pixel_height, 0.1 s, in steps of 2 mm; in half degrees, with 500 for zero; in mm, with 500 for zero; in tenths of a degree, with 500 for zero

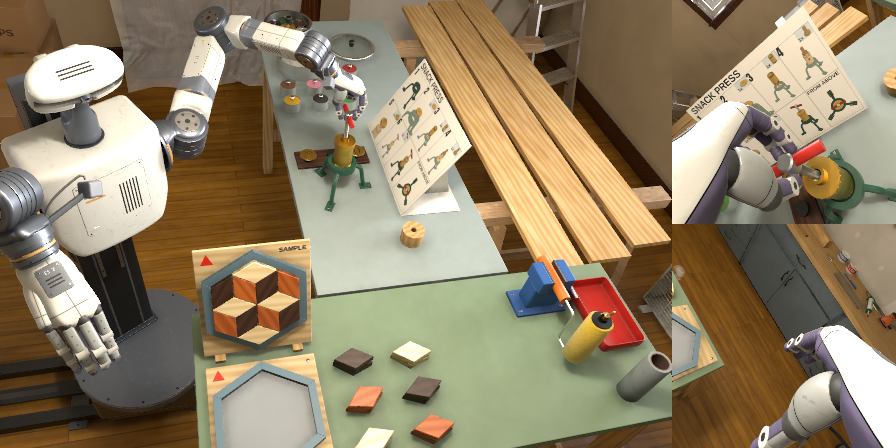R -289 751 434, 0 100 0, 68 0 -73, 96, tips 15 -12 123, 21 106 124, 4 106 125, -13 107 122, -28 104 102. L 123 948 1244, 2 100 1, -97 2 -24, 22, tips 15 -27 124, 24 -63 126, 6 -65 126, -10 -43 56, -22 -42 51. Base. Camera 2032, 7 75 66, 100 -9 0

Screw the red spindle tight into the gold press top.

R089328641 L347114541499500501550t500528499i500467498m500473499r500502505l500502505 B500500500
